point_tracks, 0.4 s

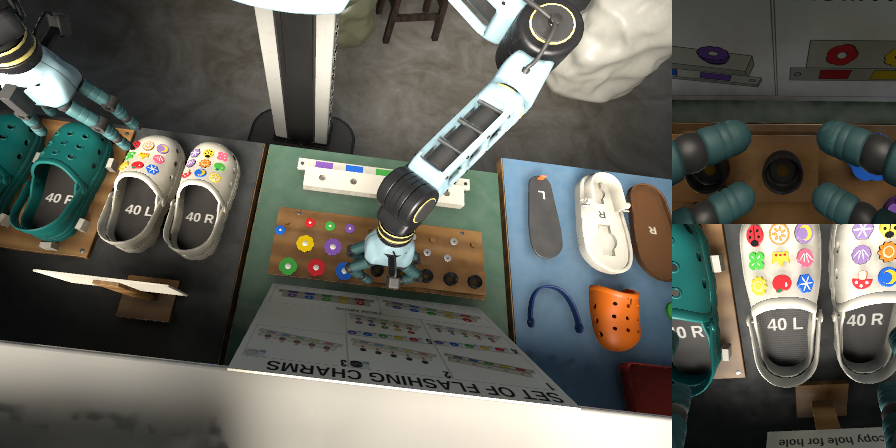R -383 -150 533, -6 35 93, 99 17 1, 112, tips 19 -66 131, 19 66 131, -19 66 131, -19 -66 131. L 82 103 672, -10 65 76, -99 -12 -2, 29, tips 19 22 109, 19 -23 109, -19 -23 109, -19 23 109. Base. Camera 710, 6 -35 -93
0: (25.0, 64.0, 0.421)
1: (42.6, 117.5, 0.533)
2: (127.7, 132.0, 0.534)
3: (0.019, -0.066, 0.131)
4: (0.019, 0.066, 0.131)
5: (-0.019, 0.066, 0.131)
6: (-0.019, -0.066, 0.131)
10: (391.1, 238.2, 0.581)
11: (364.9, 275.0, 0.671)
12: (390.0, 278.0, 0.673)
13: (0.019, 0.022, 0.109)
14: (0.019, -0.023, 0.109)
15: (-0.019, -0.023, 0.109)
16: (-0.019, 0.023, 0.109)
base: (0.000, 0.000, 0.000)

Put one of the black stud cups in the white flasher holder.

0: (24.9, 64.0, 0.421)
1: (42.5, 117.6, 0.533)
2: (127.6, 132.1, 0.534)
10: (388.8, 241.8, 0.600)
11: (363.7, 277.1, 0.690)
12: (388.0, 280.0, 0.691)
13: (0.019, 0.023, 0.109)
14: (0.019, -0.023, 0.110)
15: (-0.019, -0.023, 0.110)
16: (-0.019, 0.023, 0.110)
